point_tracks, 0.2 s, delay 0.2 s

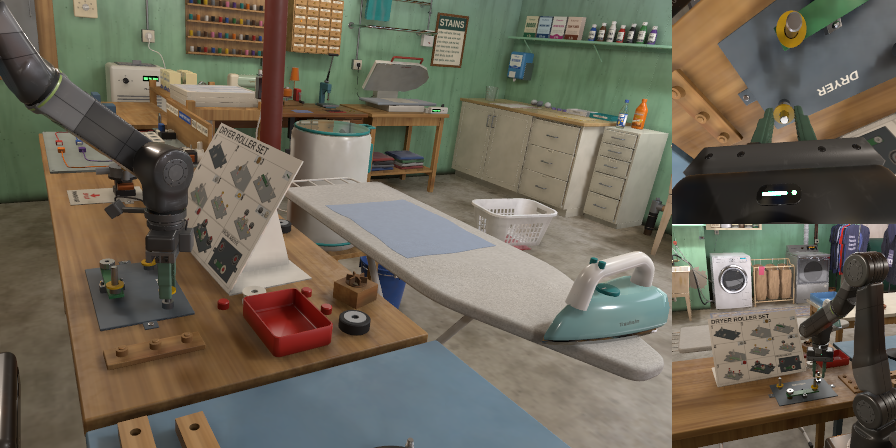R -307 115 951, -9 94 34, -10 -34 93, 29. Base. Camera 501, 9 -94 -34
0: (165.1, 224.6, 0.911)
1: (163.9, 292.6, 0.929)
2: (169.2, 280.4, 0.974)
base: (0.000, 0.000, 0.000)

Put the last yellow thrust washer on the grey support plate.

0: (165.4, 235.3, 0.918)
1: (165.8, 298.8, 0.949)
2: (168.0, 293.6, 0.968)
